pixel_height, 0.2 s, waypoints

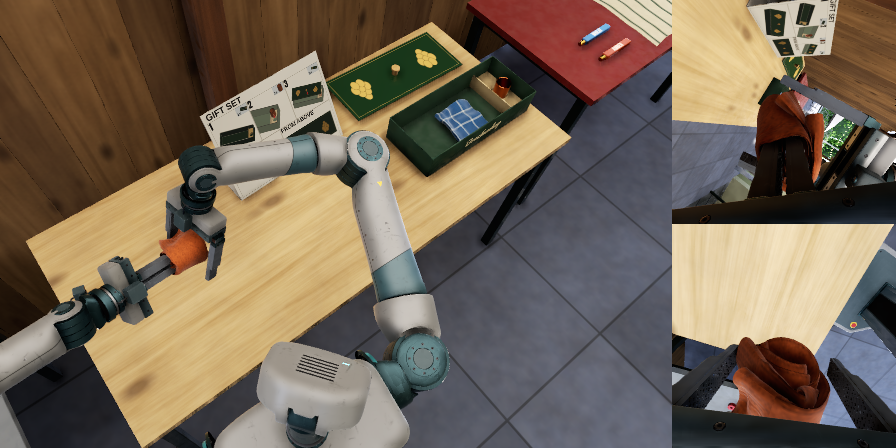R -277 1078 517, -22 94 -26, 76 0 -65, 114. L -289 1045 504, 61 33 72, -28 -76 59, 5. Base. Camera 1435, 4 87 49, 100 -4 0

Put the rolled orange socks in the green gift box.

R190257355500500500500 L181255390500500500499 B500500500
